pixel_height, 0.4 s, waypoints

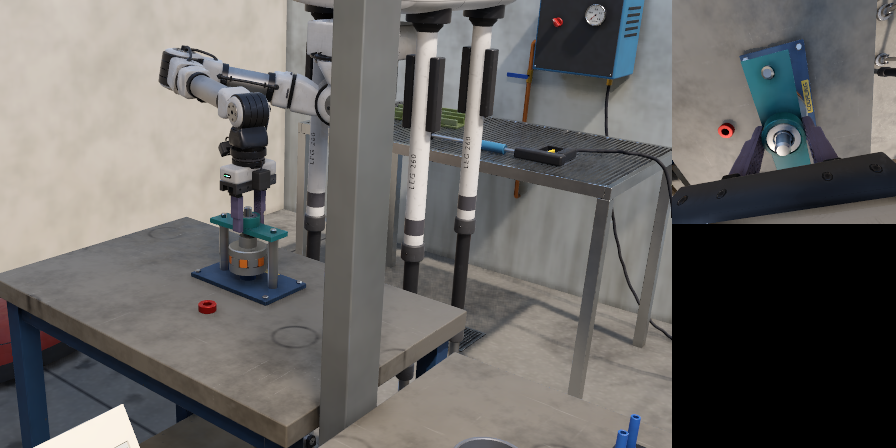R -154 522 1485, 0 100 0, 62 0 78, 48. Base. Camera 651, 1 33 94, 100 -4 0

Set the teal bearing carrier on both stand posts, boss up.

R248223125500500500516 B500500500
